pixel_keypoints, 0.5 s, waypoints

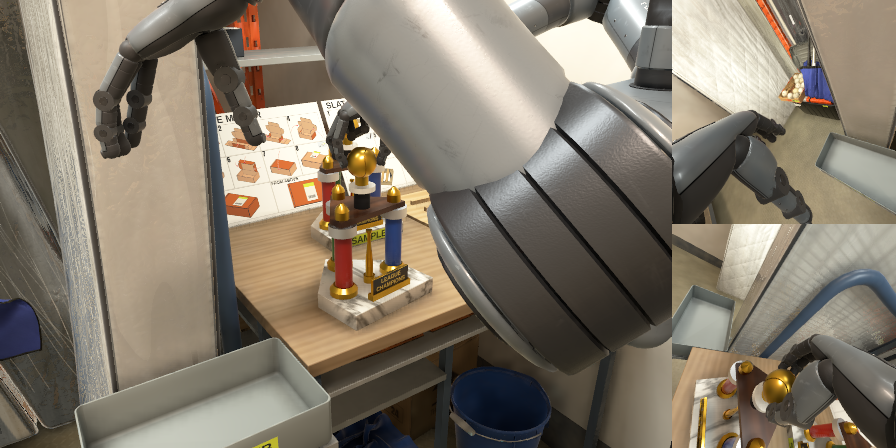R 46 -116 912, 3 92 39, -100 2 2, 48, tips 17 15 123, 26 79 125, 6 79 124, -14 42 56. L -135 -83 481, 3 92 39, 100 -4 0, 96, tips 17 13 122, 29 -106 123, 6 -107 125, -18 -107 121. Base. Camera 509, -3 -93 -38

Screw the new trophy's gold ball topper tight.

R523297502533405479516396524t500507500i500496499m500497499r500500500 L333154502 B500500500
